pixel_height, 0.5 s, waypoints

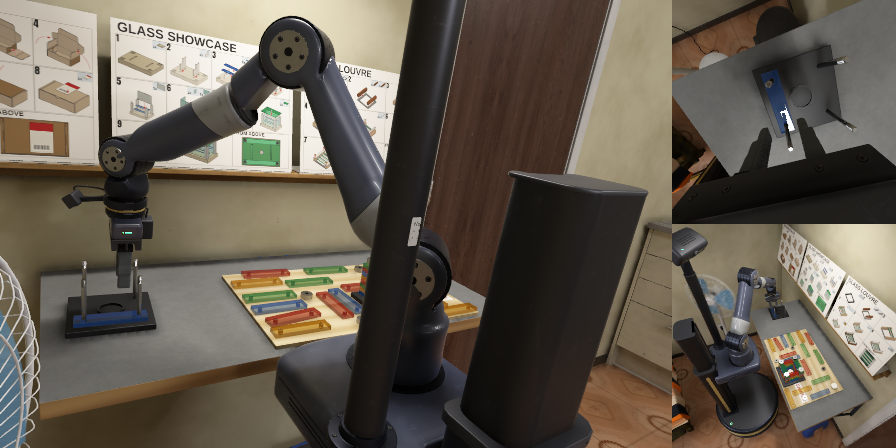R -346 357 784, -5 100 6, -46 -7 89, 39. Base. Camera 463, 3 26 97, 99 -14 0

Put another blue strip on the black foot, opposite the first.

R187264122500497500505 B500500500
